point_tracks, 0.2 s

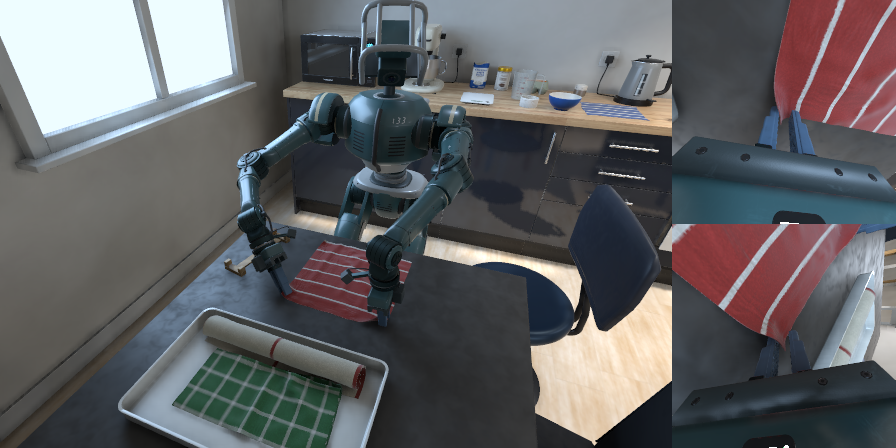R -135 178 994, 44 90 -6, 46 -29 -84, 16. L 118 228 913, 8 81 59, 37 -57 74, 16. Base. Camera 705, 0 -84 -54
0: (265.0, 249.1, 1.002)
1: (282.0, 290.6, 1.009)
2: (286.7, 288.7, 0.979)
10: (383.0, 281.1, 0.843)
11: (385.1, 310.8, 0.926)
12: (381.1, 321.8, 0.900)
base: (0.000, 0.000, 0.000)

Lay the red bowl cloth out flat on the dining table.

0: (262.8, 249.4, 0.998)
1: (279.6, 291.1, 1.006)
2: (284.5, 289.2, 0.975)
10: (384.7, 282.9, 0.838)
11: (386.9, 311.7, 0.924)
12: (382.0, 325.3, 0.891)
